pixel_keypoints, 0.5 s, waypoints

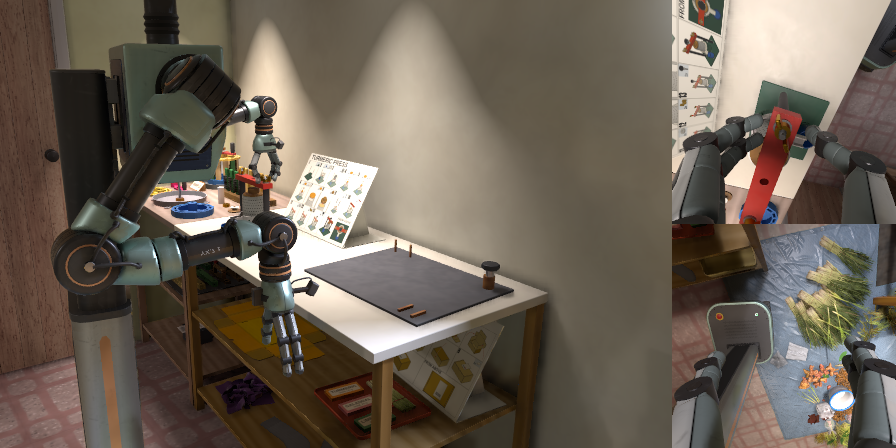R -109 243 1096, 2 98 21, 43 18 -88, 126, tips 0 -75 146, 12 74 147, -12 74 147. L -237 -156 1931, 0 96 27, -65 20 -73, 46, tips 0 32 146, 12 -31 146, -12 -30 146. Base. Camera 1426, 1 -96 -27

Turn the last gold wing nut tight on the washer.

R440599499430668500456711500t500500500i500500500m500500500 L428376500424431503434428497t500491500i500509501m500509501 B500500500
